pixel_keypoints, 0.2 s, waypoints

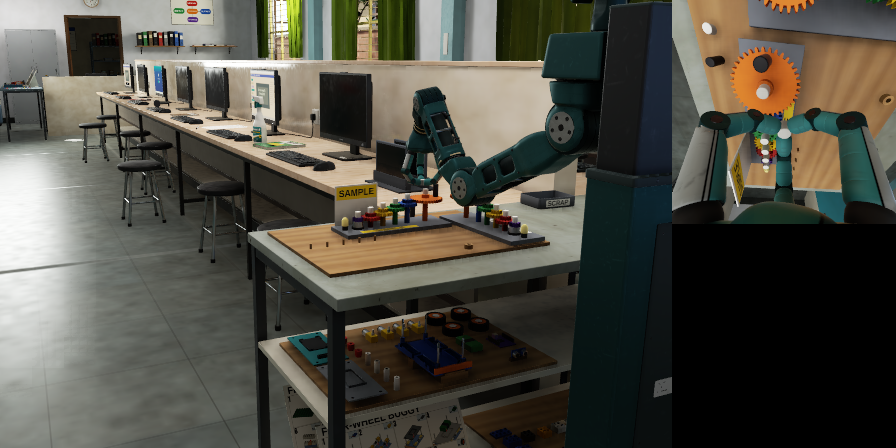R 234 -105 1852, 0 97 24, 0 24 -97, 10, tips 0 -13 135, 12 7 135, -11 7 135. Base. Camera 1241, 0 -97 -24

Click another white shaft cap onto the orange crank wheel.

R603372514601435511601437516t500509494i487492490m513493490 B500500500
